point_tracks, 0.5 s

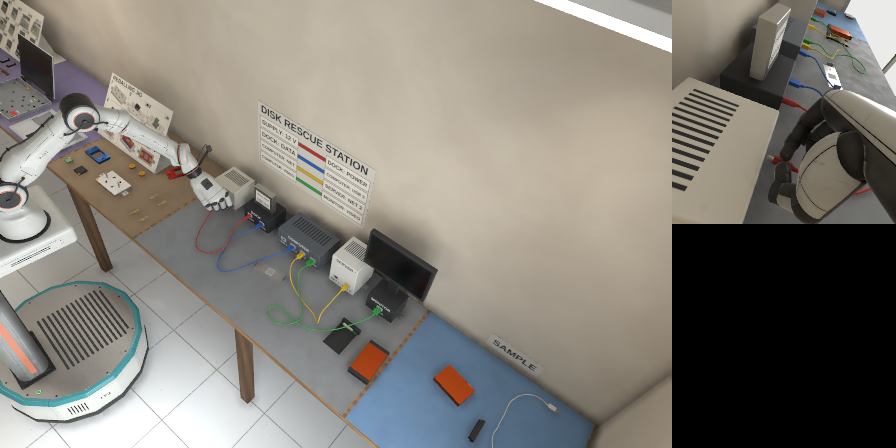R -478 -79 2077, 9 51 85, 72 56 -41, 0, tips 25 53 154, 26 78 156, 9 64 88, -14 61 79, -32 60 71. Base. Camera 1550, 11 -67 -73
0: (214.8, 188.5, 1.975)
1: (221.7, 203.3, 2.081)
2: (224.6, 205.9, 2.073)
3: (0.025, 0.053, 0.154)
4: (0.026, 0.078, 0.156)
5: (0.009, 0.064, 0.088)
6: (-0.014, 0.061, 0.079)
7: (-0.032, 0.060, 0.071)
base: (0.000, 0.000, 0.000)

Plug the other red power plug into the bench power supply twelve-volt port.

0: (206.3, 196.2, 1.958)
1: (218.9, 205.4, 2.072)
2: (221.9, 208.0, 2.064)
3: (0.029, 0.074, 0.142)
4: (0.030, 0.059, 0.144)
6: (-0.015, 0.061, 0.078)
7: (-0.031, 0.060, 0.072)
